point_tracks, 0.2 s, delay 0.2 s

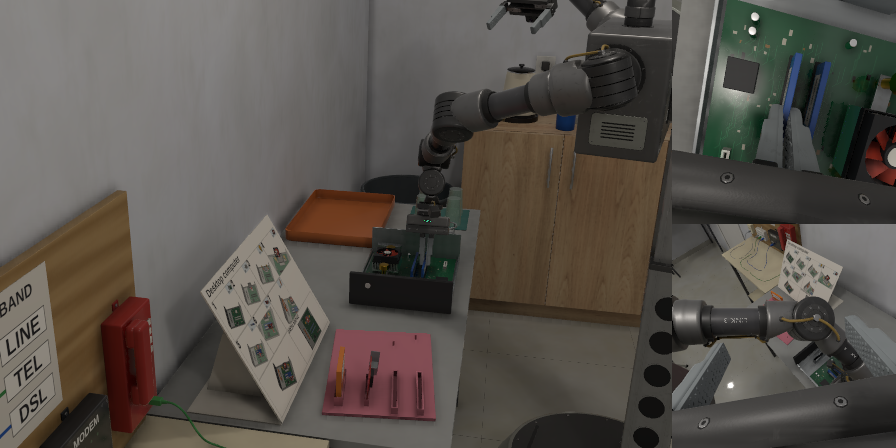R 424 -476 1913, -59 69 -42, -73 -24 64, 110. L 237 98 2122, -8 100 2, -98 -8 19, 5. Base. Camera 893, 1 -94 -35
0: (535.9, -3.4, 1.963)
1: (535.6, 27.1, 1.871)
2: (488.4, 22.7, 1.954)
10: (427.7, 214.9, 2.119)
11: (419.4, 259.4, 2.124)
12: (428.6, 260.2, 2.119)
base: (0.000, 0.000, 0.000)

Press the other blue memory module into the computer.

10: (427.5, 217.7, 2.121)
11: (420.0, 262.2, 2.126)
12: (427.5, 262.9, 2.122)
